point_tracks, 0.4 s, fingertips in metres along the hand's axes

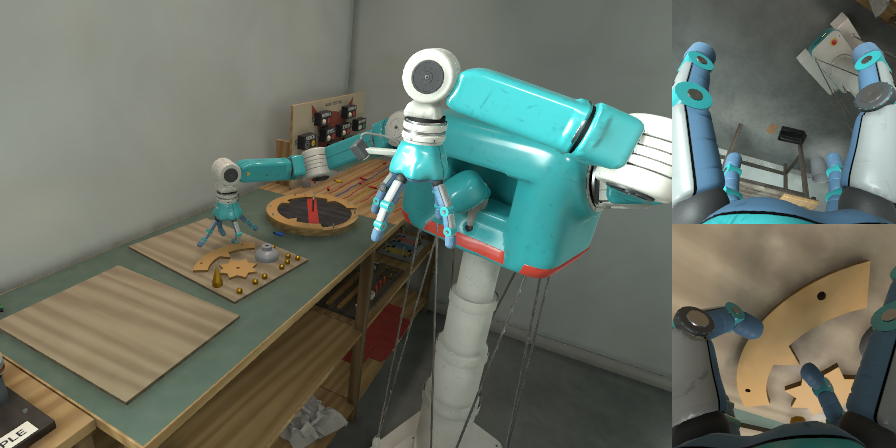R -326 46 1348, -7 91 40, 67 34 -66, 47, tips 0 -30 111, 96 0 108, 0 30 111, -92 0 112. L 114 -2 674, -6 91 40, -65 -34 68, 126, tips 0 73 123, 73 0 123, 0 -73 123, -73 0 123. Base. Camera 1504, 7 -91 -40
0: (226.4, 201.5, 1.300)
1: (222.1, 234.3, 1.371)
2: (233.2, 242.4, 1.326)
3 thumb: (0.000, -0.030, 0.111)
4 index: (0.096, 0.000, 0.108)
5 middle: (0.000, 0.030, 0.111)
6 ring: (-0.092, 0.000, 0.112)
10: (421.2, 143.9, 0.626)
11: (375.6, 206.5, 0.723)
12: (449.7, 239.6, 0.624)
13 thumb: (0.000, 0.073, 0.123)
14 index: (0.073, 0.000, 0.123)
15 middle: (0.000, -0.073, 0.123)
16 ring: (-0.073, 0.000, 0.123)
base: (0.000, 0.000, 0.000)

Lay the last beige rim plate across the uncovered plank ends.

0: (226.6, 213.0, 1.315)
1: (222.6, 245.2, 1.385)
2: (233.5, 253.3, 1.340)
4 index: (0.096, 0.000, 0.109)
6 ring: (-0.095, 0.000, 0.109)
10: (421.1, 143.9, 0.626)
11: (375.4, 206.5, 0.723)
12: (449.6, 239.7, 0.624)
